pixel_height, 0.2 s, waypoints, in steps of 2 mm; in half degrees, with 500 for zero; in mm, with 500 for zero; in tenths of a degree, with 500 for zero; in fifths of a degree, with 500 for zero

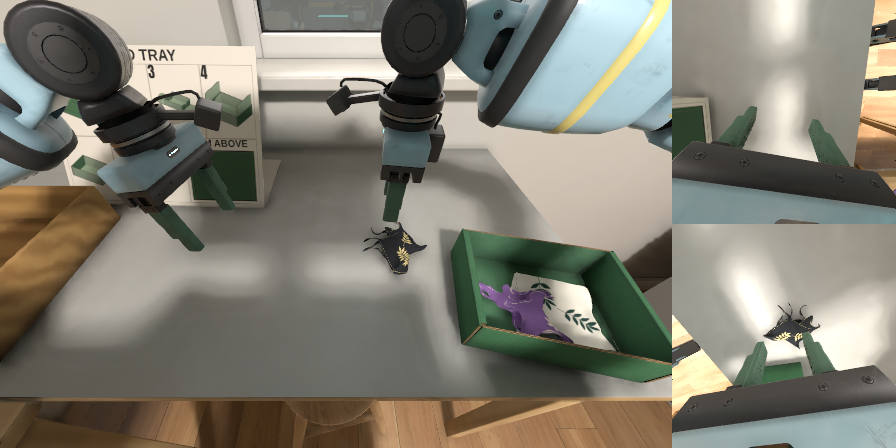R 83 249 293, 0 100 -1, 16 1 99, 50. L -180 259 258, 25 97 -7, -22 -1 -98, 73. Base. Head 0 46. Camera 1152, 0 72 70, 100 0 0

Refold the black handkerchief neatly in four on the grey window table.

R397202449500498504497 L229218445500495502502 B500500500
